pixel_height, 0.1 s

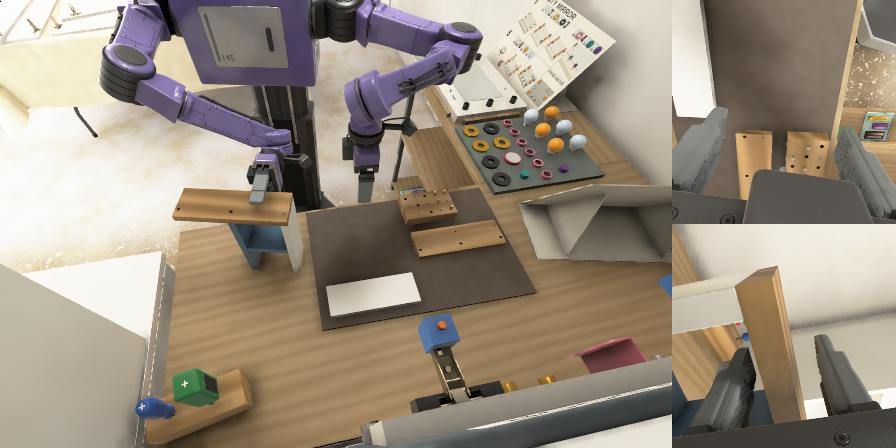R -177 561 424, -7 0 -100, 0 -100 0, 50. L 51 547 489, 0 100 -1, -3 1 100, 92. Base. Camera 799, -1 83 56, 100 2 0

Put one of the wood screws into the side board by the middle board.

R263192238500500500500 L387177218501493499460 B500500500
